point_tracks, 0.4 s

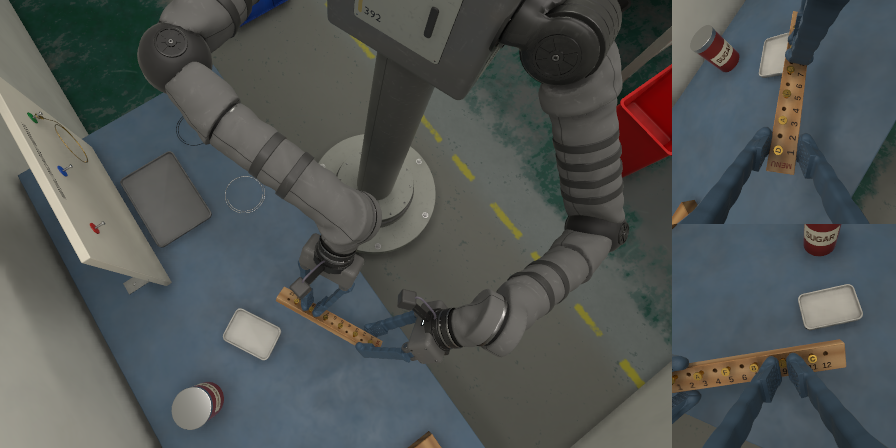R -43 155 791, -25 67 70, -88 -46 12, 8. L 64 220 782, -69 29 66, 40 -61 68, 28. Camera 924, 1 -25 -97
0: (327.6, 266.7, 0.707)
1: (319.0, 307.0, 0.790)
2: (306.5, 300.1, 0.793)
10: (420.8, 331.6, 0.702)
11: (372.9, 329.0, 0.798)
12: (364.1, 349.4, 0.765)

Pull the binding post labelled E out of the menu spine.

0: (328.9, 264.3, 0.707)
1: (316.5, 307.4, 0.784)
2: (307.3, 302.3, 0.786)
10: (416.5, 343.3, 0.687)
11: (370.9, 333.7, 0.786)
12: (366.5, 343.1, 0.776)
